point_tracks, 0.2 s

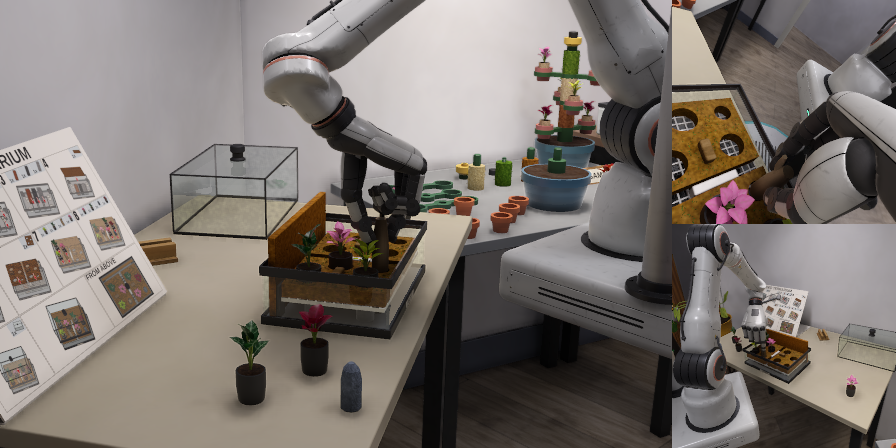R 70 13 1305, 3 95 31, 93 -14 34, 2, tips 21 45 177, 30 84 179, 8 52 100, -13 48 94, -28 49 85. Base. Camera 526, 0 -95 -30
0: (380.4, 153.8, 1.267)
1: (375.1, 232.7, 1.301)
2: (388.2, 230.6, 1.308)
3: (0.021, 0.045, 0.177)
4: (0.030, 0.084, 0.179)
5: (0.008, 0.052, 0.100)
6: (-0.013, 0.048, 0.094)
7: (-0.028, 0.049, 0.085)
base: (0.000, 0.000, 0.000)

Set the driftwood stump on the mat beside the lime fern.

0: (380.4, 159.3, 1.270)
1: (375.6, 237.9, 1.304)
2: (387.7, 235.9, 1.311)
3: (0.023, 0.051, 0.176)
4: (0.030, 0.079, 0.177)
5: (0.008, 0.051, 0.100)
6: (-0.013, 0.048, 0.093)
7: (-0.027, 0.049, 0.086)
